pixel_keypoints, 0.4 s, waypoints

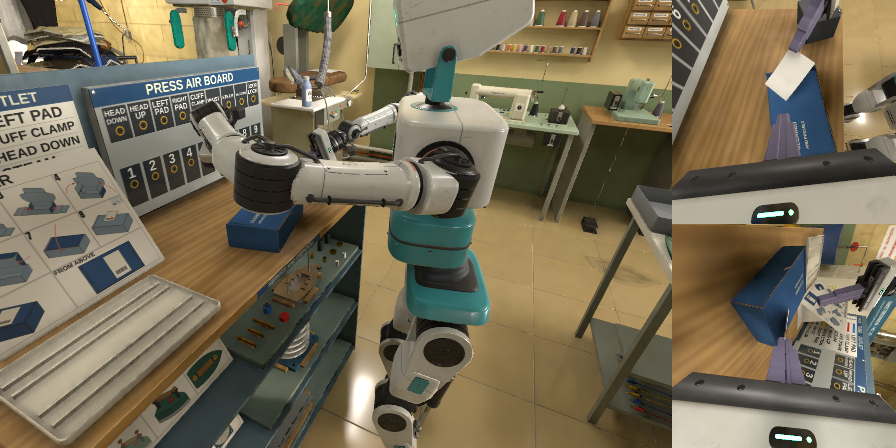R -147 -156 1106, -74 60 -29, -29 -68 -67, 0. L -230 -94 937, 8 44 90, 98 12 -15, 0. Base. Camera 525, 3 -87 -49

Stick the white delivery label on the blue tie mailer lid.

R481394500456435512449414488 B500500500
